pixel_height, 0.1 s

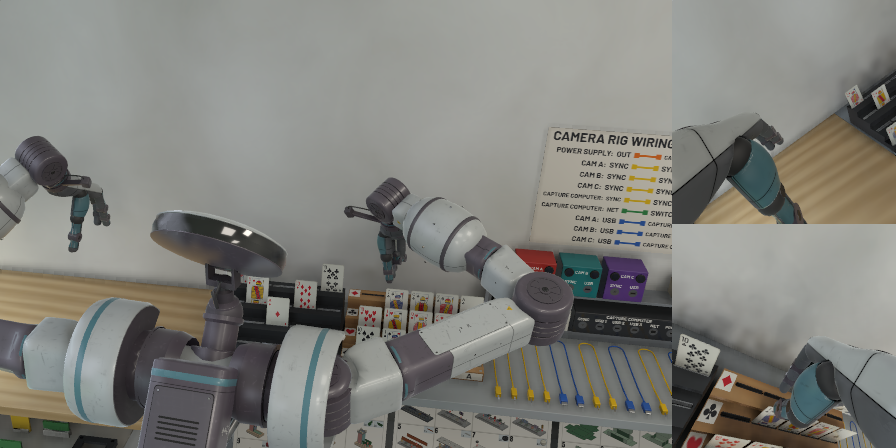R 178 942 1664, 4 98 -18, 34 16 92, 4, tips 21 41 153, 24 76 155, 9 54 92. L -562 812 1586, 0 100 0, -20 0 -98, 119, tips 21 14 152, 30 -130 154, 6 -130 154. Camera 1117, 2 44 90, 100 -4 0

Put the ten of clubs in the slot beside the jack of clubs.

R372262191506500499501t500500500i500500500m500500500 L088231305500500500500
